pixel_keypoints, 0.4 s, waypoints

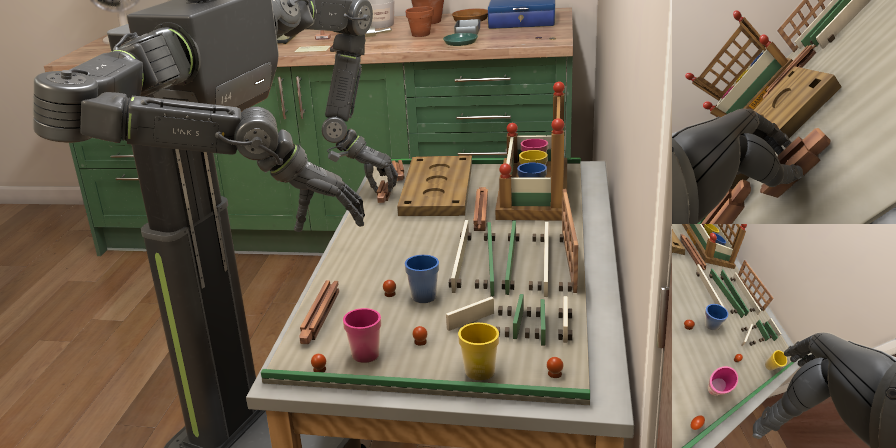R -13 -4 1400, 10 90 43, 98 -16 10, 81, tips 13 -10 103, 18 89 104, 3 90 105, -11 90 102, -24 88 86. L 127 -97 2219, 25 88 40, -93 11 35, 23, tips 14 -20 106, 18 -56 107, 3 -55 108, -8 -33 55, -18 -33 50. Base. Camera 910, -10 -90 -43

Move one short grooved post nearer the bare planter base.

R483395500 L536382500538445500555441499t500502500i500497500m500499500r500500501l501500501 B500500500
